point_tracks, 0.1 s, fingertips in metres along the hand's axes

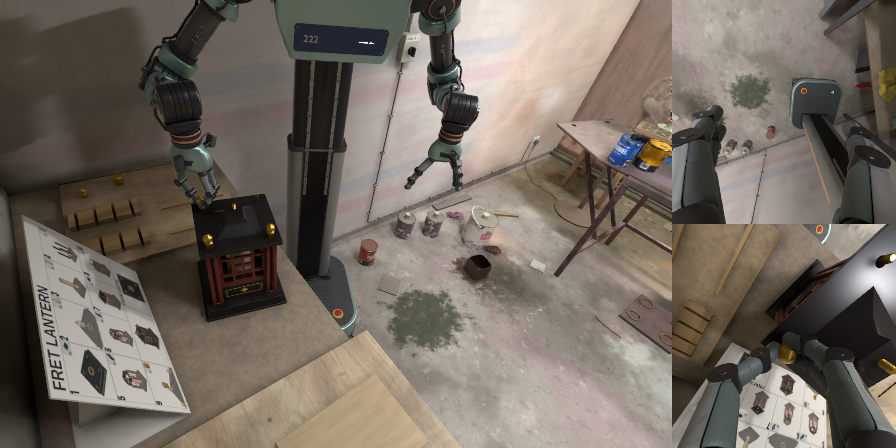R -313 -57 871, -7 75 66, 94 26 -20, 3, tips 0 -11 145, 12 7 146, -12 12 146. L 280 -113 1089, -11 73 67, -98 2 -18, 126, tips 0 75 145, 12 -74 147, -12 -74 147. Base. Camera 1669, 11 -74 -67
0: (189.2, 152.7, 0.792)
1: (194.6, 196.9, 0.874)
2: (203.4, 199.4, 0.869)
3 thumb: (0.000, -0.011, 0.145)
4 index: (0.012, 0.007, 0.146)
5 middle: (-0.012, 0.012, 0.146)
10: (445.0, 147.5, 1.009)
11: (408.3, 183.7, 1.076)
12: (455.8, 183.6, 1.103)
13 thumb: (0.000, 0.075, 0.145)
14 index: (0.012, -0.074, 0.147)
15 middle: (-0.012, -0.074, 0.147)
base: (0.000, 0.000, 0.000)

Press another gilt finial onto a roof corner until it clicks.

0: (190.0, 154.2, 0.795)
1: (196.0, 198.2, 0.877)
2: (203.5, 200.4, 0.873)
3 thumb: (0.000, 0.007, 0.136)
4 index: (0.012, -0.004, 0.141)
5 middle: (-0.012, -0.006, 0.137)
10: (445.1, 147.5, 1.009)
11: (408.4, 183.8, 1.076)
12: (455.9, 183.7, 1.103)
base: (0.000, 0.000, 0.001)
